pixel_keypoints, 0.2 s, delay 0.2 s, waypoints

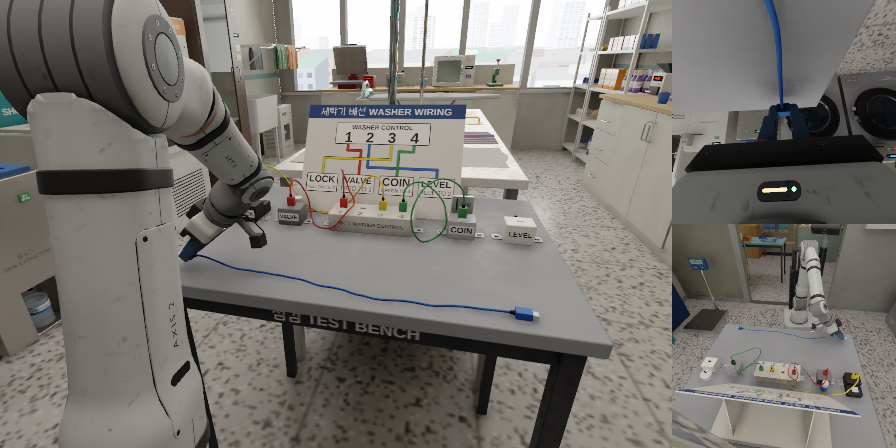R -291 55 739, -63 60 49, -27 42 -86, 17. Camera 373, -3 -92 -40

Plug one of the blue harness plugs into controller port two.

R384417471366484468362492488
